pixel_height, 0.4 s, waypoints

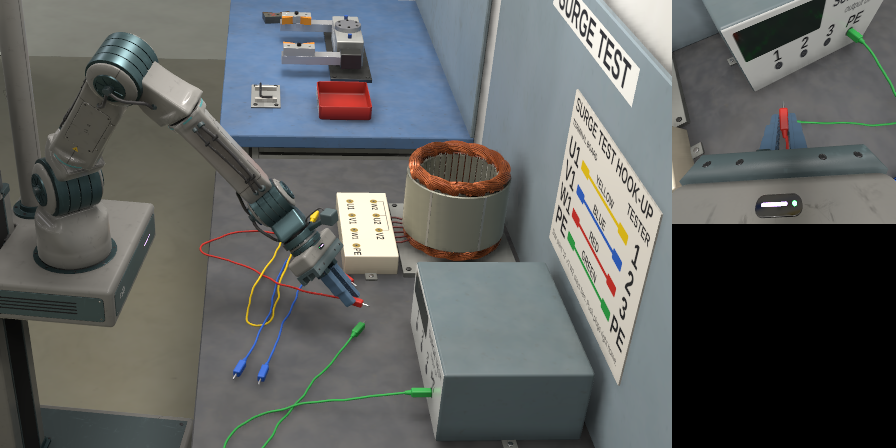R 72 1042 1471, 67 69 -27, -38 0 -92, 12. Base. Camera 1115, 2 52 86, 100 -5 0

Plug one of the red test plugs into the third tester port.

R383352063500455499488 B500500500
